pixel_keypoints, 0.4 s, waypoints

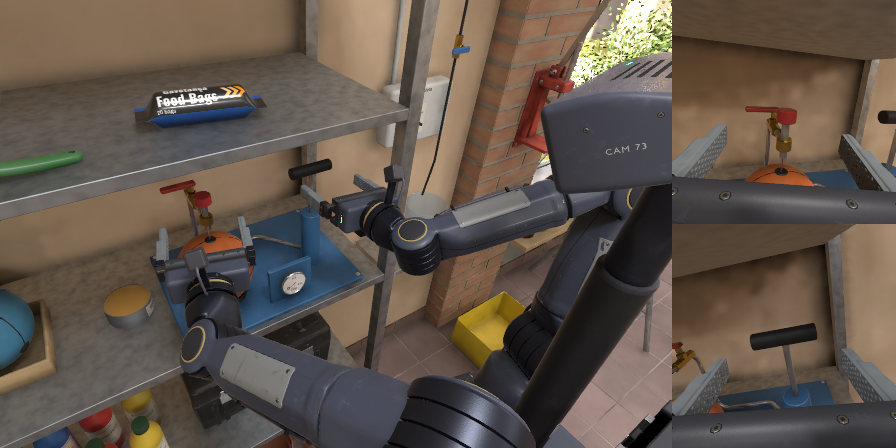R -4 -70 774, -56 -47 68, 82 -22 52, 110. L -213 12 663, -30 -65 70, 95 -16 26, 110. Camera 1650, 4 -80 -60

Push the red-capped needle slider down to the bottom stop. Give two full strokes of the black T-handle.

R526481515460453525518428511
